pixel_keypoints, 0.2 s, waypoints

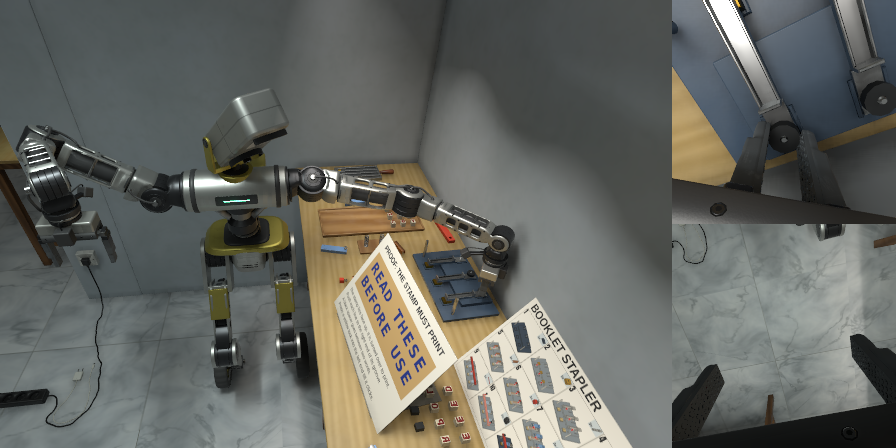R -587 81 962, -3 78 63, 99 -7 14, 110. L 464 205 1297, -3 78 62, 46 -54 71, 25. Base. Camera 1009, 4 -78 -63

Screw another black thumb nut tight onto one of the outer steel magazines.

R231490500 L655555502646586506642605498 B500500500
